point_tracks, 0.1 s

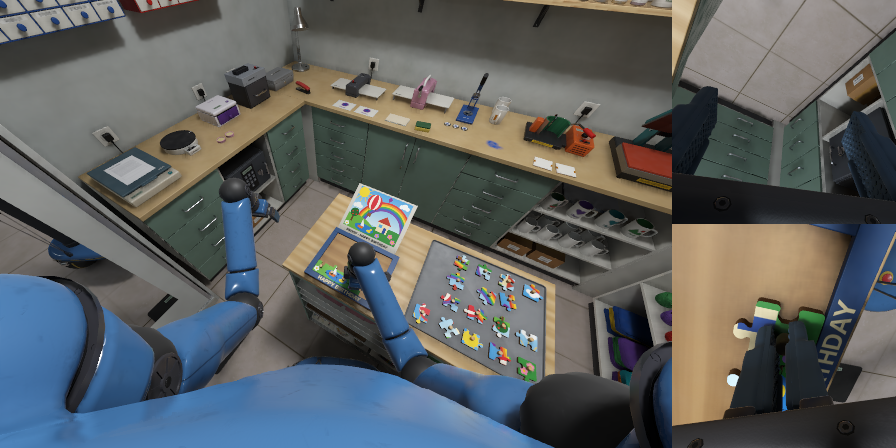R 71 220 810, 0 59 81, -12 80 -59, 10. L -270 -27 831, 4 28 96, -99 -10 7, 94. Base. Camera 822, 0 -59 -81
0: (357.4, 269.6, 0.713)
1: (355.0, 279.7, 0.819)
2: (354.4, 287.8, 0.801)
10: (249.2, 204.1, 0.716)
11: (247.6, 214.3, 0.836)
12: (277.4, 217.3, 0.827)
base: (0.000, 0.000, 0.000)

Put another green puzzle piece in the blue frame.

0: (357.4, 269.6, 0.714)
1: (355.1, 277.2, 0.825)
2: (354.2, 290.5, 0.796)
